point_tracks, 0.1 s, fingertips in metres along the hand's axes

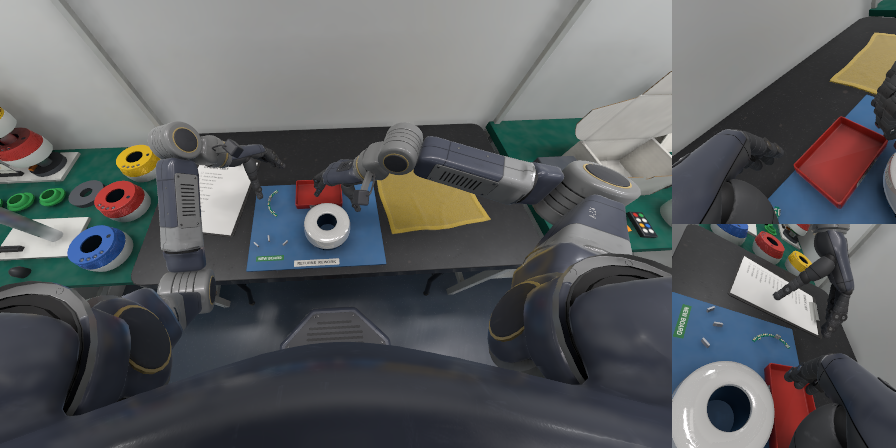R 3 -65 593, -1 48 88, -90 -39 21, 96, tips 15 -12 123, 21 106 124, 4 106 125, -13 107 122, -28 104 102. L -182 -125 624, 31 57 76, -37 81 -46, 96, tips 15 12 123, 21 -106 124, 4 -106 125, -13 -107 122, -28 -104 102. Base. Head -3 62. Camera 1369, 0 -47 -88
0: (337.0, 166.8, 0.488)
1: (356.3, 206.9, 0.581)
2: (317.0, 190.6, 0.605)
3 thumb: (0.015, -0.012, 0.123)
4 index: (0.021, 0.106, 0.124)
5 middle: (0.004, 0.106, 0.125)
6 ring: (-0.013, 0.107, 0.122)
7 little: (-0.028, 0.104, 0.102)
10: (242.6, 141.7, 0.533)
11: (258.6, 193.8, 0.597)
12: (279.5, 163.9, 0.651)
13 thumb: (0.015, 0.012, 0.123)
14 index: (0.021, -0.106, 0.124)
15 middle: (0.004, -0.106, 0.125)
16 ring: (-0.013, -0.107, 0.122)
17 little: (-0.028, -0.104, 0.102)
base: (0.000, 0.000, 0.000)
head: (-0.049, 1.080)

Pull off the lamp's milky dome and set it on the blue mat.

0: (337.0, 166.7, 0.488)
1: (356.3, 206.8, 0.581)
2: (317.0, 190.6, 0.605)
10: (246.2, 149.7, 0.547)
11: (264.9, 200.7, 0.598)
12: (288.1, 171.1, 0.649)
head: (-0.050, 1.078)
